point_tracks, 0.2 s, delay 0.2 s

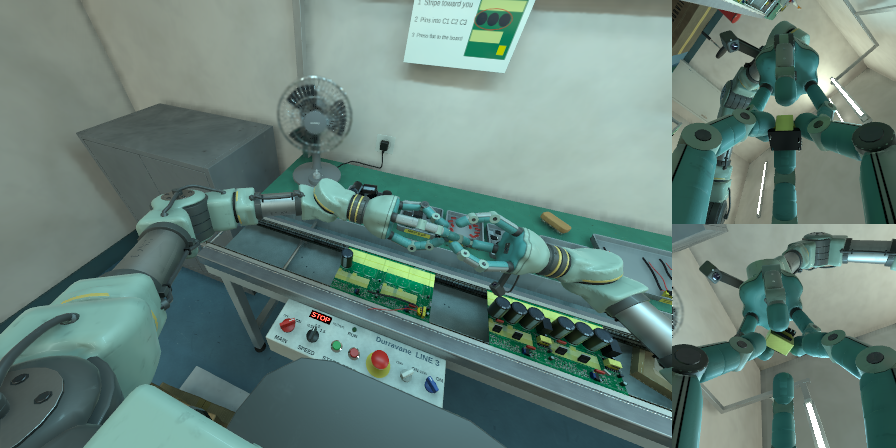R 234 23 485, -96 -27 11, -8 -9 -99, 33, tips 0 -25 146, 21 13 147, -22 12 147. L 202 16 493, 93 29 -25, 37 -79 48, 19, tips 0 18 145, 15 -8 146, -15 -8 146. Base. Head 22 42. Camera 680, 3 -73 -68
0: (522.2, 252.8, 0.472)
1: (452.1, 235.5, 0.511)
2: (463.2, 234.2, 0.458)
3: (0.000, -0.025, 0.146)
4: (0.021, 0.013, 0.147)
5: (-0.022, 0.012, 0.147)
10: (379.0, 214.3, 0.523)
11: (440.5, 223.5, 0.502)
12: (437.0, 239.6, 0.483)
13: (0.000, 0.018, 0.145)
14: (0.015, -0.008, 0.146)
15: (-0.015, -0.008, 0.146)
base: (0.000, 0.000, 0.000)
head: (0.385, 0.734)

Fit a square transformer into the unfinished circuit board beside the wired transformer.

0: (510.7, 249.9, 0.478)
1: (442.3, 232.9, 0.515)
2: (452.7, 231.6, 0.462)
3: (0.000, -0.025, 0.147)
4: (0.022, 0.013, 0.147)
10: (379.0, 214.3, 0.522)
11: (440.0, 226.7, 0.497)
12: (437.8, 236.5, 0.486)
13: (0.000, 0.011, 0.143)
14: (0.009, 0.000, 0.142)
15: (-0.011, -0.004, 0.143)
head: (0.384, 0.734)
